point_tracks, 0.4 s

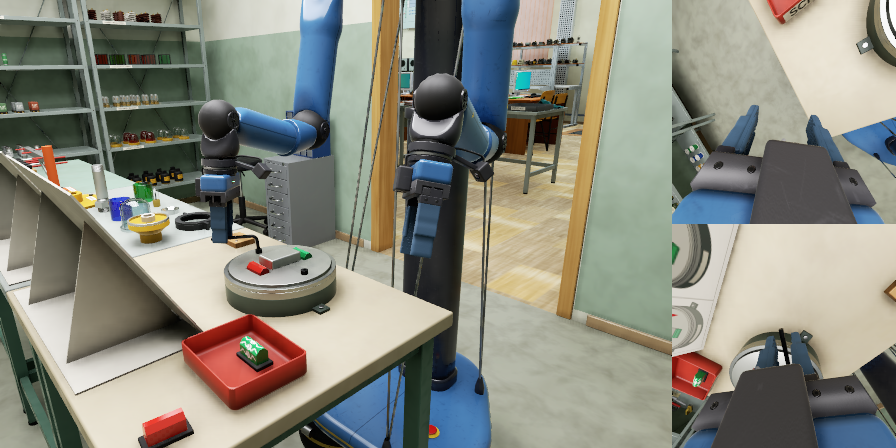R -225 22 926, -2 98 21, 9 -20 98, 22. L 117 35 688, -17 99 -3, -4 2 100, 70. Base. Camera 399, -2 -95 -31
0: (219.7, 173.8, 0.901)
1: (218.1, 236.7, 0.906)
2: (224.9, 231.9, 0.947)
10: (427.8, 166.8, 0.691)
11: (408.5, 245.8, 0.733)
12: (421.4, 247.7, 0.643)
base: (0.000, 0.000, 0.000)

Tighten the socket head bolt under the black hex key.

0: (230.0, 170.2, 0.929)
1: (225.2, 230.6, 0.942)
2: (239.2, 226.1, 0.978)
10: (427.9, 166.5, 0.692)
11: (408.6, 245.5, 0.733)
12: (421.5, 247.4, 0.644)
base: (0.000, 0.000, 0.001)
